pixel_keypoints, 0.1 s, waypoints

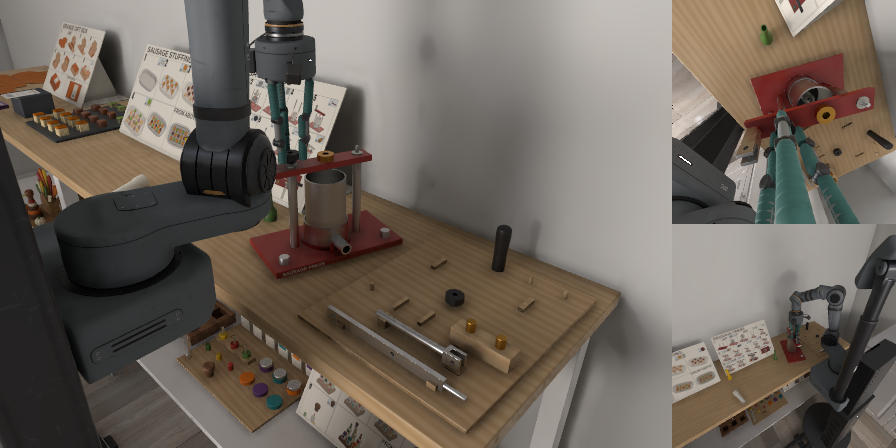R -83 -131 949, 0 88 47, 57 -39 72, 30. Base. Camera 546, 0 -88 -47

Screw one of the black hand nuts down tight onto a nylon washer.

R451295499449396514458392485 B500500500
